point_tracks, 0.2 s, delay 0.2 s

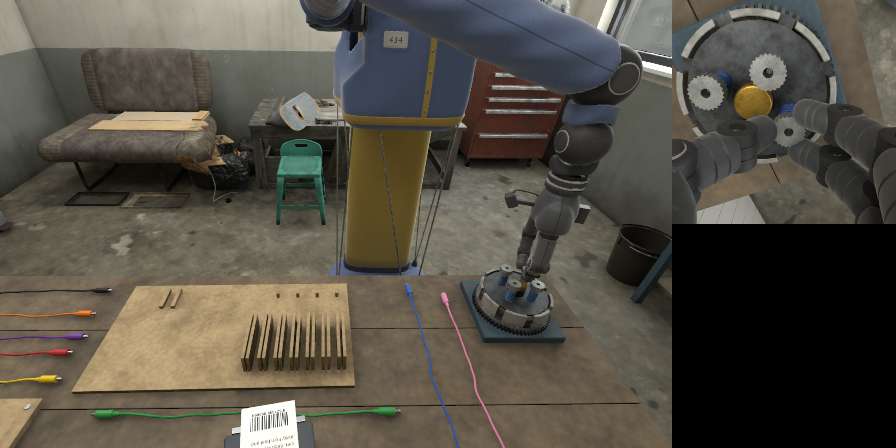R 392 87 700, 0 83 56, 41 -50 76, 9, tips 0 -16 176, 15 15 177, -15 14 178. Base. Camera 579, 1 -82 -57
0: (550.5, 216.0, 0.633)
1: (529.8, 270.5, 0.689)
2: (529.6, 262.0, 0.711)
3: (0.000, -0.016, 0.176)
4: (0.015, 0.015, 0.177)
5: (-0.015, 0.014, 0.178)
base: (0.000, 0.000, 0.000)

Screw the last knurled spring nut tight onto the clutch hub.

0: (549.4, 215.6, 0.633)
1: (524.3, 266.8, 0.697)
2: (532.0, 264.7, 0.703)
3: (0.000, 0.004, 0.167)
4: (0.015, 0.001, 0.172)
5: (-0.015, -0.001, 0.172)
